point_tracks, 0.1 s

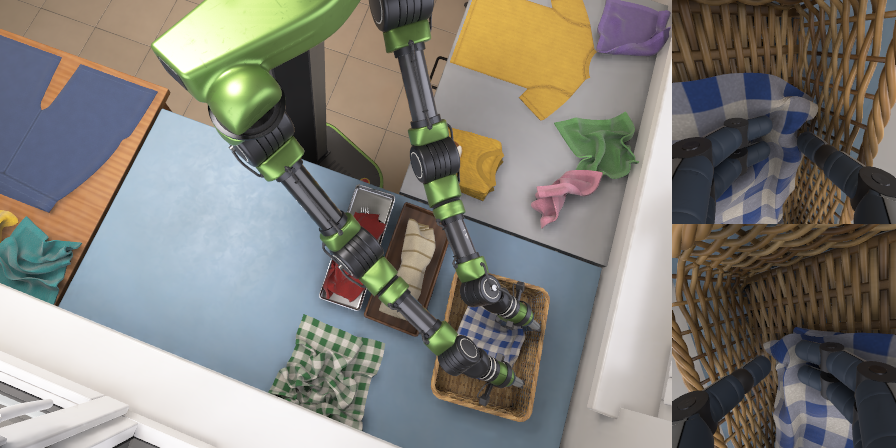R 450 413 1168, 46 39 80, -80 -20 56, 20, tips 0 -19 145, 12 18 146, -12 18 146. L 507 280 1201, 42 45 79, 81 21 -55, 21, tips 0 20 146, 12 -18 147, -12 -18 147. Base. Camera 1268, 1 -23 -97
0: (494.5, 371.3, 1.072)
1: (509.4, 379.3, 1.157)
2: (494.2, 373.4, 1.179)
3: (0.000, -0.019, 0.145)
4: (0.012, 0.018, 0.146)
5: (-0.012, 0.018, 0.146)
10: (513.4, 311.4, 1.107)
11: (525.4, 326.6, 1.190)
12: (510.2, 321.6, 1.213)
13: (0.000, 0.020, 0.146)
14: (0.012, -0.018, 0.147)
15: (-0.012, -0.018, 0.147)
base: (0.000, 0.000, 0.000)

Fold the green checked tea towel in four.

0: (494.5, 371.4, 1.063)
1: (509.9, 379.7, 1.147)
2: (493.8, 373.4, 1.171)
3: (0.000, -0.020, 0.145)
4: (0.012, 0.019, 0.146)
5: (-0.012, 0.019, 0.146)
10: (513.4, 310.2, 1.099)
11: (525.9, 325.7, 1.182)
12: (509.8, 320.4, 1.205)
14: (0.012, -0.019, 0.147)
15: (-0.012, -0.019, 0.147)
base: (0.000, 0.000, 0.001)
